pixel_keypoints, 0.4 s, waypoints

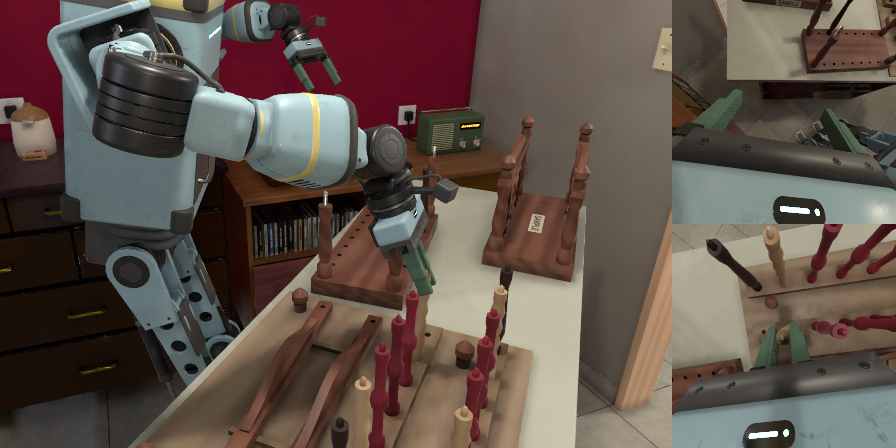R 132 86 823, 39 88 26, -31 39 -87, 16. L -35 -382 1509, 51 86 -2, -59 33 -74, 110. Base. Camera 585, 2 -91 -42

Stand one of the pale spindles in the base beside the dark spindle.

R561449489591554481589564498 L464232500 B500500500
